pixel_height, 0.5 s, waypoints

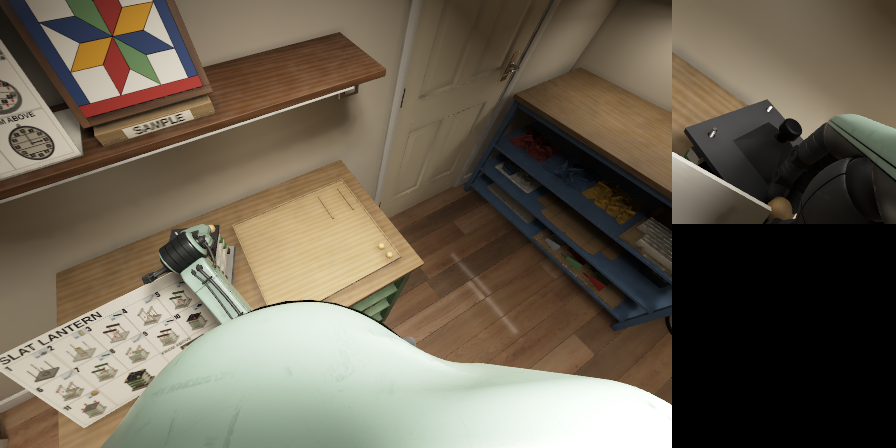R -387 747 374, 0 100 0, -44 0 90, 15, tips 19 38 148, 31 72 151, 8 72 150, -13 52 67. Base. Camera 936, 0 83 55, 100 0 0

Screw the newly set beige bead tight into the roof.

R205257189500464500507t500496500i500504500m500504500r500499500 B500500500
